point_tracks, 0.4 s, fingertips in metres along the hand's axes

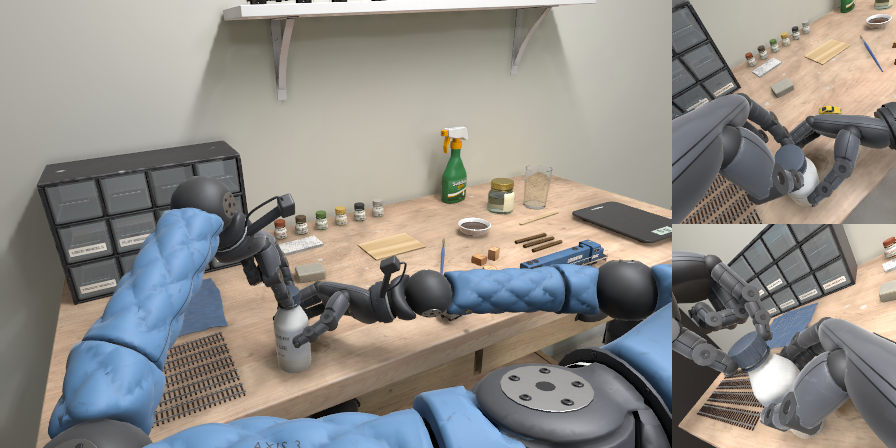R -70 163 729, -80 53 -29, -50 -32 80, 46, tips 17 12 124, 26 74 125, 6 74 124, -15 73 121. L -78 104 702, 39 85 35, 13 32 -94, 15, tips 19 -23 124, 25 -66 125, 6 -45 64, -13 -42 57. Camera 498, -5 -92 -39
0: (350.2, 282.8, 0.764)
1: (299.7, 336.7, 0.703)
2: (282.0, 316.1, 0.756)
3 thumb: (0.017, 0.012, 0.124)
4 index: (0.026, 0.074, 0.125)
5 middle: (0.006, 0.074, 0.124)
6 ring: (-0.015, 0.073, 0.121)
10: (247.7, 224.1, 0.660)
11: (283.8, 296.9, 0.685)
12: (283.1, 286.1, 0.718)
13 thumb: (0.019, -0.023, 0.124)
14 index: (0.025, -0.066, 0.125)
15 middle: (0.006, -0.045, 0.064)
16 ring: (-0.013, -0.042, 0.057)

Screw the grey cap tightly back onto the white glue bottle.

0: (350.1, 284.9, 0.766)
1: (297.9, 336.8, 0.710)
2: (284.1, 320.7, 0.751)
3 thumb: (0.018, 0.050, 0.114)
4 index: (0.025, 0.053, 0.119)
5 middle: (0.006, 0.061, 0.120)
6 ring: (-0.015, 0.069, 0.120)
10: (251.2, 220.4, 0.672)
11: (282.4, 293.9, 0.694)
12: (286.0, 287.6, 0.713)
13 thumb: (0.023, -0.062, 0.107)
14 index: (0.022, -0.027, 0.105)
